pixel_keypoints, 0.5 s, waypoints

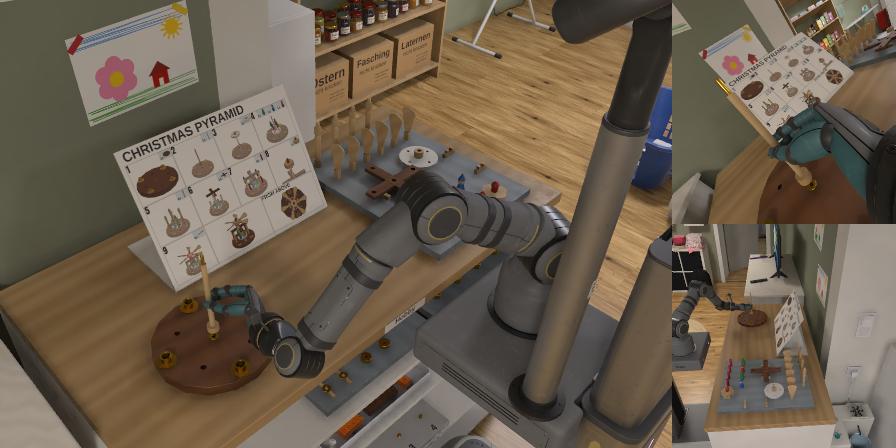R -219 134 1178, -97 -2 25, 21 -59 78, 5, tips 13 29 105, 20 47 106, 5 48 105. Base. Camera 971, 1 -78 -63

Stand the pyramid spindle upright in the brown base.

R440619501373619503377608500t500511496i499494498m500495498 B500500500
